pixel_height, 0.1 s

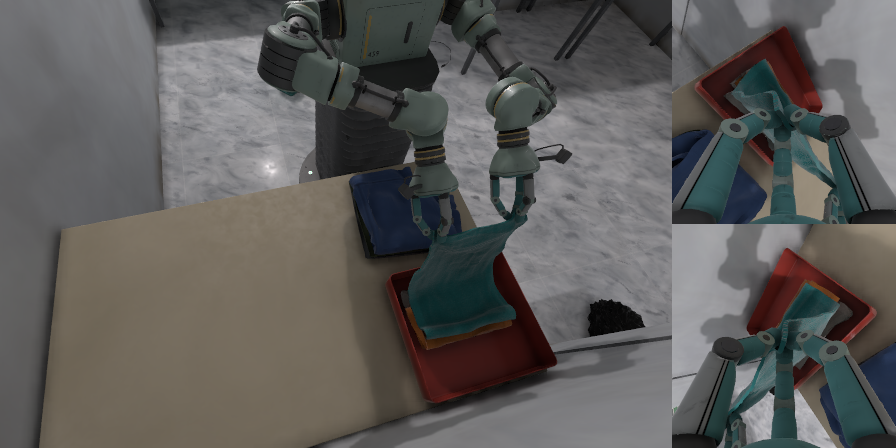R 245 619 285, 21 63 -74, -17 77 61, 0, tips 0 -10 147, 4 5 146, -5 4 147. L 425 619 336, 21 64 -74, 17 -77 -61, 1, tips 0 8 148, 2 -8 146, -7 -6 148. Base. Camera 897, 4 90 44, 100 -5 0

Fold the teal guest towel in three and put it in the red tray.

R437233277501500500537t500528481i469480471m533480469 L515214278500500500538t500471480i472522471m534522468 B500500500
